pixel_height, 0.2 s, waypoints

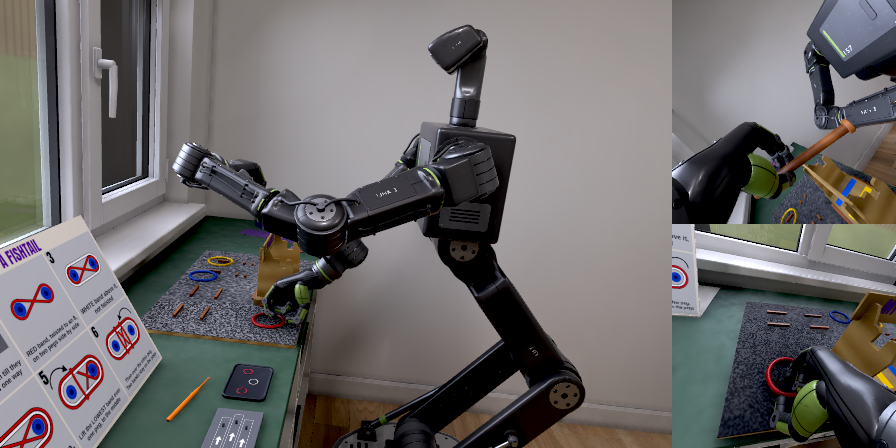R -73 498 1057, -19 91 -37, -89 0 47, 11, tips 17 28 106, 18 66 108, 6 43 74, -10 40 66, -21 39 60. L -164 256 1187, 22 81 54, -41 58 -71, 9, tips 15 -34 124, 23 -59 125, 6 -58 125, -10 -43 56, -22 -42 51. Base. Camera 515, 2 24 97, 99 -10 0

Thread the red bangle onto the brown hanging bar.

R279326007500500500500t500499500i500500500m500501500r500500499l500500500 L254199259500500500491t501488496i499505498m500506497r500500500l501501501 B500500500
